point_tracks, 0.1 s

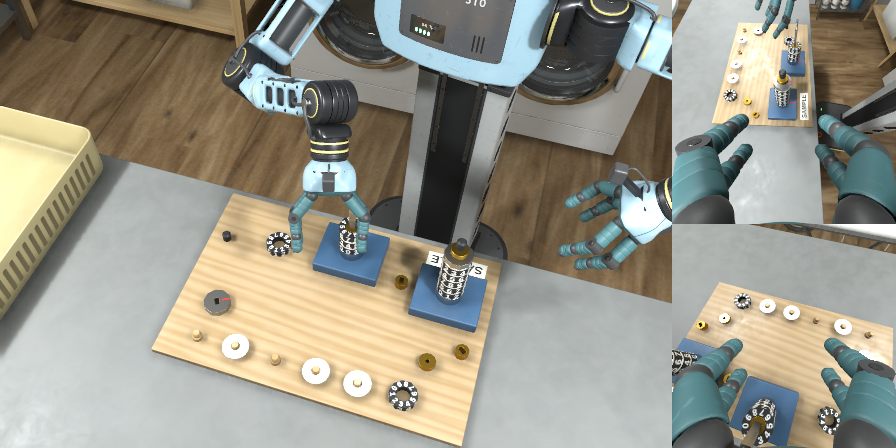R -11 27 1132, 0 96 26, -100 0 0, 85, tips 19 -51 131, 19 50 131, -19 51 131, -19 -50 131. L 351 11 1024, -63 30 72, 28 -77 57, 72, tips 19 44 131, 19 -44 131, -19 -44 131, -19 44 131. Camera 1111, 0 -59 -81
0: (328.5, 166.2, 1.101)
1: (361.0, 240.2, 1.133)
2: (295.7, 239.9, 1.132)
3: (0.019, -0.051, 0.131)
4: (0.019, 0.050, 0.131)
5: (-0.019, 0.051, 0.131)
6: (-0.019, -0.050, 0.131)
10: (656.4, 204.5, 0.937)
11: (580.1, 206.8, 1.050)
12: (574.6, 256.3, 0.997)
13: (0.019, 0.044, 0.131)
14: (0.019, -0.044, 0.131)
15: (-0.019, -0.044, 0.131)
16: (-0.019, 0.044, 0.131)

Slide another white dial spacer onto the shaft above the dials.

0: (296.7, 194.7, 1.094)
1: (330.4, 268.8, 1.123)
2: (264.2, 268.5, 1.123)
6: (-0.019, -0.052, 0.131)
10: (656.4, 204.3, 0.937)
11: (580.0, 206.6, 1.049)
12: (574.5, 256.1, 0.997)
14: (0.019, -0.045, 0.131)
